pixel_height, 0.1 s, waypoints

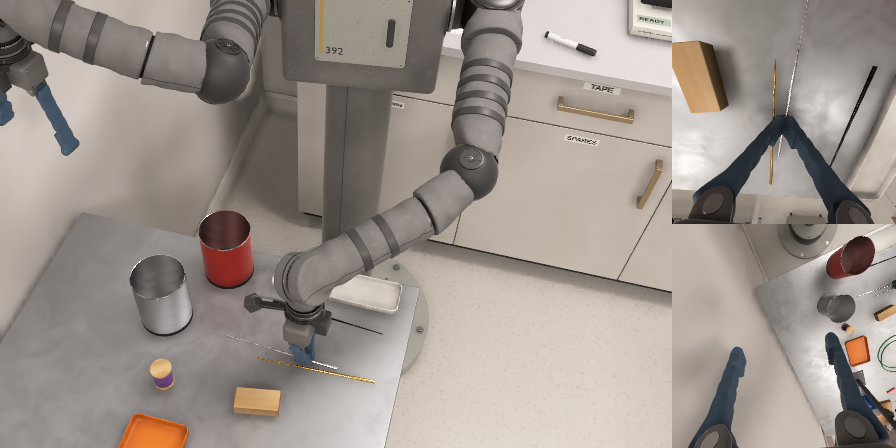R -466 877 911, 0 100 0, 88 0 -47, 124. L -18 1251 711, 0 100 0, 31 0 95, 0. Camera 1267, 3 77 64, 100 -3 0

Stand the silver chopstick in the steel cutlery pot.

R036129390 L304356012500499500501
